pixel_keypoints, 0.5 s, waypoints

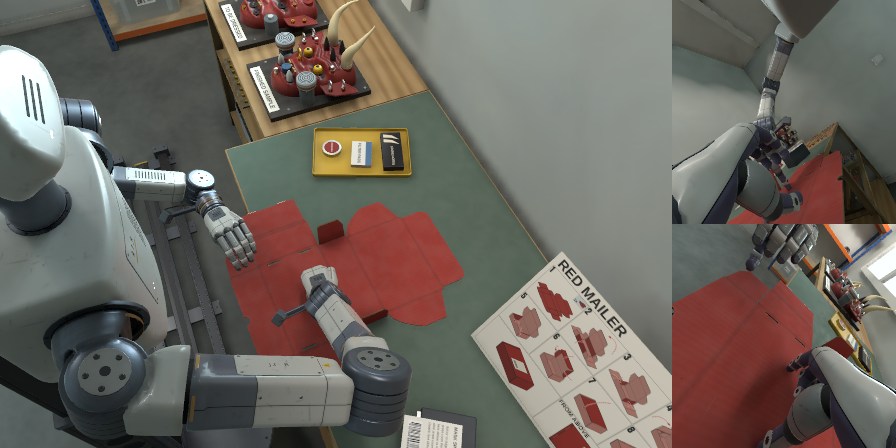R -42 173 1271, 11 49 86, -33 -80 50, 67, tips 14 -9 124, 14 101 125, 6 44 73, -10 40 64, -22 39 58. L -227 90 1245, 45 88 13, -32 2 95, 45, tips 15 -17 125, 21 -77 126, 4 -77 126, -12 -78 122, -27 -79 109. Camera 1181, 0 -54 -84

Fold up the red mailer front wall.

R474580504487633505477589503t501503501i501499501m500500500r500500500l500500500 L355537525386597516390594524t500500500i500500500m500501499r500500500l500500500
